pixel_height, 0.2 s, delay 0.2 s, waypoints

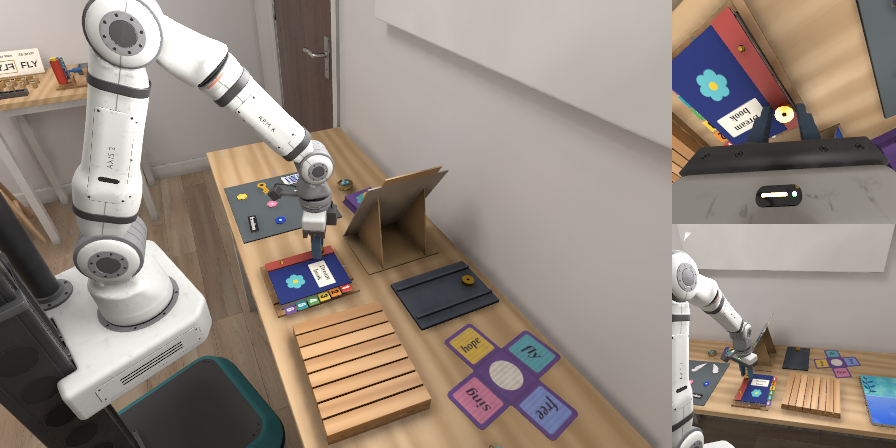R -52 623 697, 0 100 0, 7 0 100, 34. Base. Camera 669, -1 62 78, 100 2 0

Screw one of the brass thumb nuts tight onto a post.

R317247046500500500466 B500500500
